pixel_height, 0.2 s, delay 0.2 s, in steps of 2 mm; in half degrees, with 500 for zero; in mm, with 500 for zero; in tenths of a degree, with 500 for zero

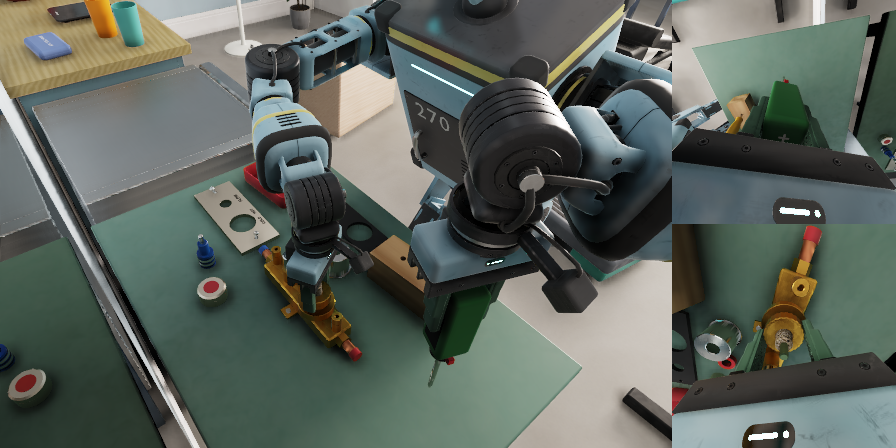R -22 607 462, 0 100 0, -37 0 -93, 50. L 133 380 265, 1 100 1, -96 1 -28, 42. Base. Camera 1517, 1 69 72, 100 -2 0

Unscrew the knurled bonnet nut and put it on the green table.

R315291455501390501491 L455310569500500500488
